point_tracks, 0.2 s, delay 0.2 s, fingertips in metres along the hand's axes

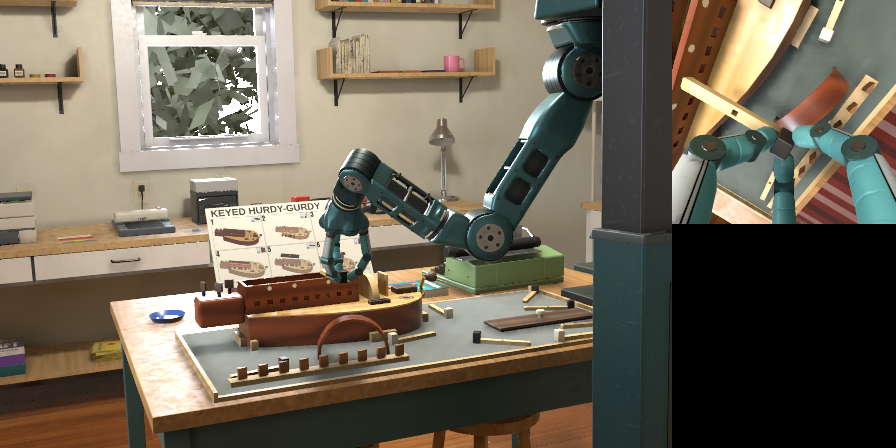R 13 99 1561, -3 95 32, 34 31 -89, 17, tips 0 -16 152, 15 9 152, -14 8 152. Base. Camera 503, -3 -99 -14
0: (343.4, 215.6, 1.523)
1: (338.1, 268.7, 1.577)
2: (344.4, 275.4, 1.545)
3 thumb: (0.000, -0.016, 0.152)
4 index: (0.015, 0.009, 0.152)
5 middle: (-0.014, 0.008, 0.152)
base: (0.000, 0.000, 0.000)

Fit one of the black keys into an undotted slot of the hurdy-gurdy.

0: (338.3, 226.9, 1.538)
1: (334.0, 280.7, 1.585)
2: (337.7, 284.7, 1.566)
3 thumb: (0.000, -0.011, 0.150)
4 index: (0.008, 0.005, 0.149)
5 middle: (-0.007, 0.004, 0.148)
